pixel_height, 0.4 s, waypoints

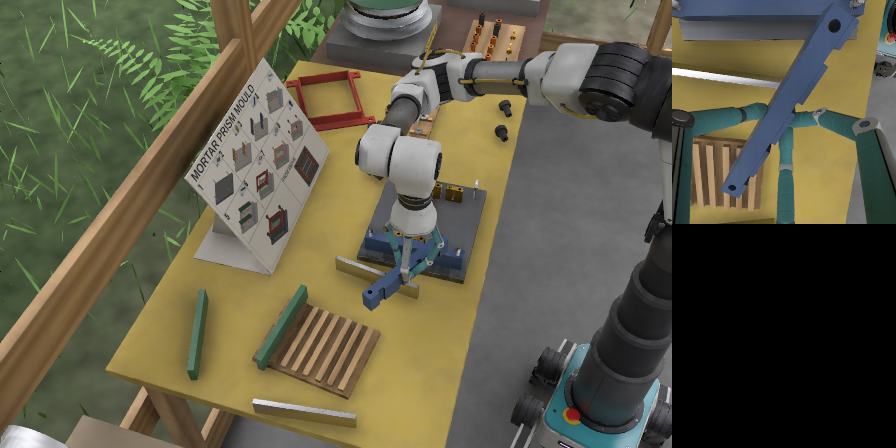R 100 1054 815, 0 100 -1, 66 0 -75, 15, tips 0 -24 199, 6 6 197, -6 6 197. Base. Camera 1166, -3 74 67, 100 4 0

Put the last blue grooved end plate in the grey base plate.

R424201152501557502505t500536486i496476492m503477493 B500500500
